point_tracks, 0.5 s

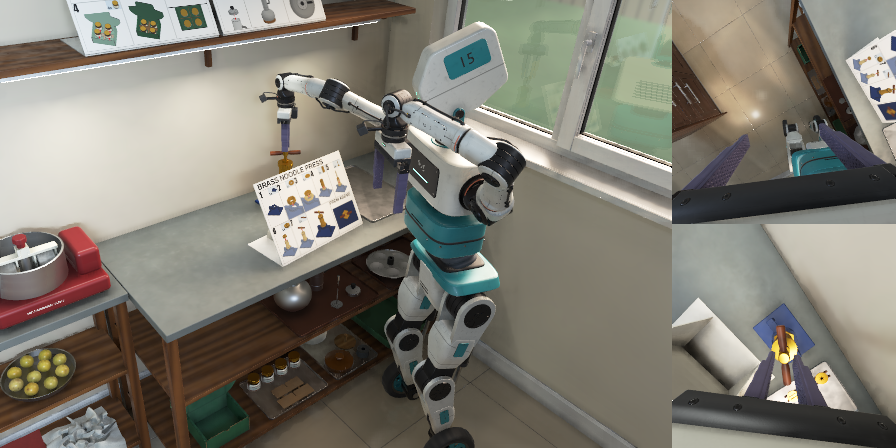R -196 -302 2325, -5 85 52, 5 -52 85, 33. L 138 -75 1602, -5 85 53, -33 -51 80, 128. Base. Camera 1222, 5 -85 -52
0: (284.6, 116.3, 2.262)
1: (283.7, 148.3, 2.302)
2: (285.4, 142.7, 2.347)
10: (390.7, 154.1, 1.539)
11: (375.8, 182.2, 1.661)
12: (397.7, 208.4, 1.543)
base: (0.000, 0.000, 0.000)

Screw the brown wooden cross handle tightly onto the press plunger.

0: (284.5, 116.2, 2.263)
1: (290.4, 146.9, 2.316)
2: (278.7, 143.9, 2.335)
10: (390.7, 154.0, 1.539)
11: (375.8, 182.2, 1.661)
12: (397.7, 208.3, 1.543)
